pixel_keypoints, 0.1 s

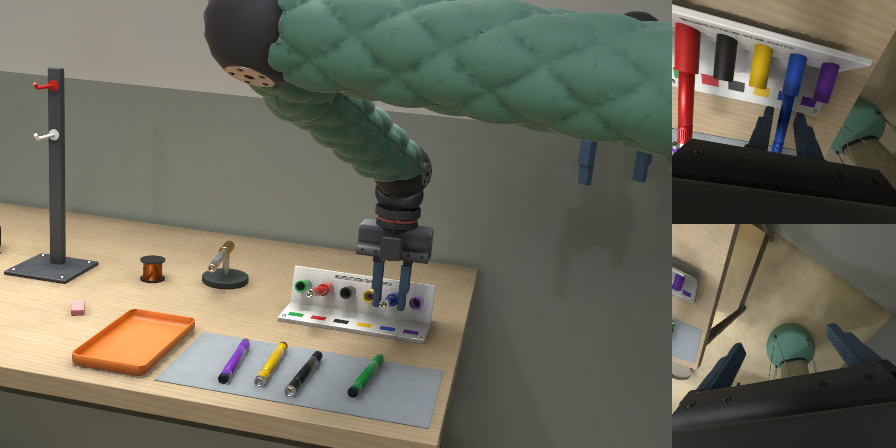R 438 -77 1342, -7 96 26, 88 -6 48, 110. L 84 119 1332, -8 97 25, 97 13 -20, 28. Camera 509, 7 -96 -26

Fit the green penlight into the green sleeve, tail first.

R786313500744428500803424500 L560477494568591494538584495
